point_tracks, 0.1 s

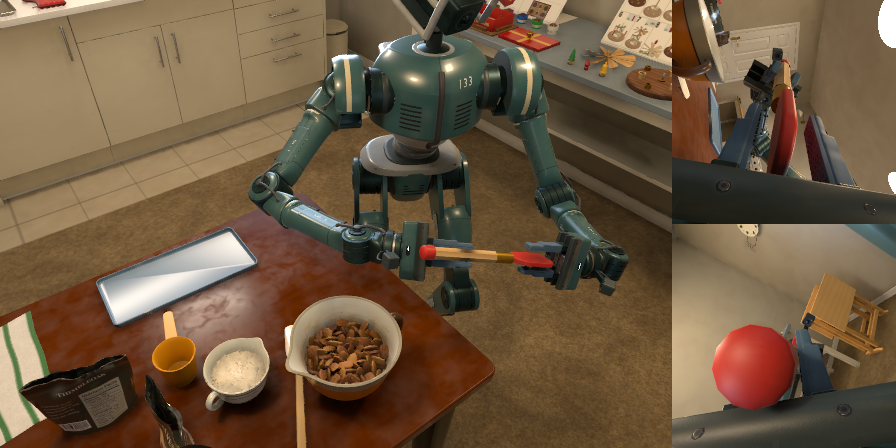R 245 59 975, 97 8 -22, -8 100 0, 23. L 383 69 1027, -94 -7 -33, 17 -94 -29, 40. Base. Camera 922, -1 -76 -65
0: (401.2, 248.6, 1.002)
1: (465.7, 243.1, 0.975)
2: (463.9, 265.6, 0.975)
10: (575.4, 260.6, 1.067)
11: (532.0, 243.7, 1.019)
12: (523.6, 271.4, 1.036)
base: (0.000, 0.000, 0.000)

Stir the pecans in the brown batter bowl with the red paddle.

0: (399.5, 248.3, 1.001)
1: (463.5, 248.4, 0.974)
2: (462.7, 259.2, 0.974)
10: (578.6, 260.4, 1.070)
11: (535.5, 243.5, 1.022)
12: (527.0, 271.1, 1.039)
